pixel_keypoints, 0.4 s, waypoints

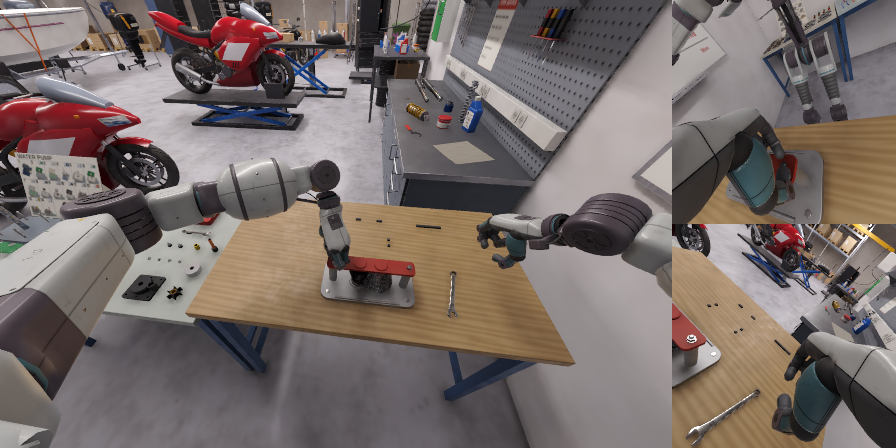R 426 82 620, 1 72 70, -14 -69 71, 13, tips 24 34 133, 26 82 136, 8 54 93. L -6 109 684, 0 72 70, -44 -63 64, 5, tips 24 -40 133, 27 -77 136, 8 -54 93. Base. Camera 671, 0 -72 -70

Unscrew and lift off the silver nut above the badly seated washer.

R675496500656552495647534505t500500500i501501500m500500500 L497511501496549497498555505t500497500i500504500m500500500 B500500500
